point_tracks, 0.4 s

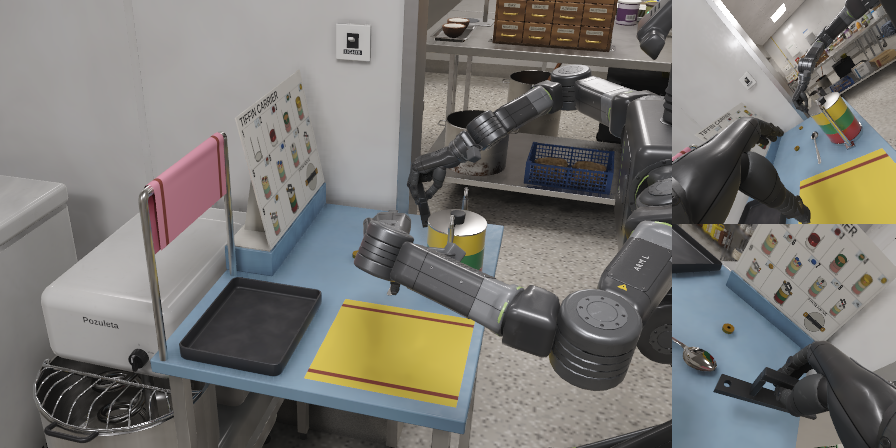R 204 -60 1717, -17 87 47, -97 -24 10, 0, tips 16 44 122, 23 53 125, 6 50 124, -10 44 56, -22 42 51. L 105 58 1242, 6 55 84, -10 84 -54, 96, tips 15 12 123, 21 -106 124, 4 -106 125, -13 -107 122, -28 -104 102. Base. Camera 1642, 0 -89 -45
0: (432.2, 151.6, 1.661)
1: (424.7, 198.7, 1.716)
2: (416.5, 196.7, 1.718)
3: (0.016, 0.044, 0.122)
4: (0.023, 0.053, 0.125)
5: (0.006, 0.050, 0.124)
6: (-0.010, 0.044, 0.056)
7: (-0.022, 0.042, 0.051)
10: (396.8, 218.4, 1.142)
11: (393.9, 286.6, 1.211)
12: (397.8, 228.6, 1.274)
13: (0.015, 0.012, 0.123)
14: (0.021, -0.106, 0.124)
15: (0.004, -0.106, 0.125)
16: (-0.013, -0.107, 0.122)
17: (-0.028, -0.104, 0.102)
base: (0.000, 0.000, 0.000)

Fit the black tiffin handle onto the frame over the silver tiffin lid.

0: (438.6, 126.7, 1.628)
1: (426.6, 175.1, 1.682)
2: (418.5, 172.4, 1.684)
3: (0.017, 0.051, 0.120)
4: (0.022, 0.049, 0.123)
5: (0.006, 0.045, 0.122)
6: (-0.010, 0.044, 0.055)
7: (-0.021, 0.041, 0.051)
10: (396.8, 218.6, 1.142)
11: (393.9, 286.7, 1.211)
12: (397.7, 228.7, 1.274)
